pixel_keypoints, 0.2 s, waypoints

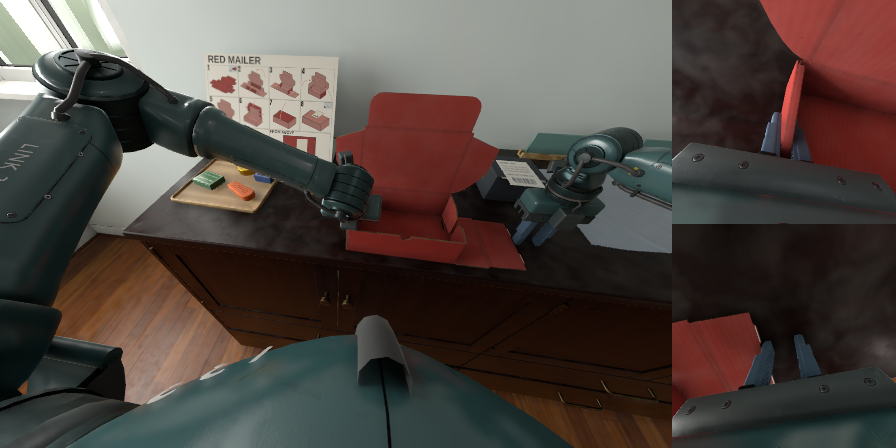R 427 33 497, 6 70 71, 99 6 -14, 29. L 40 -21 533, 10 13 99, 99 11 -12, 9. Base. Head 9 46. Camera 392, 0 -70 -72

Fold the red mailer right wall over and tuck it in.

R718457508671519507698522504 L514473510520488509512487507 B500500500 E501500
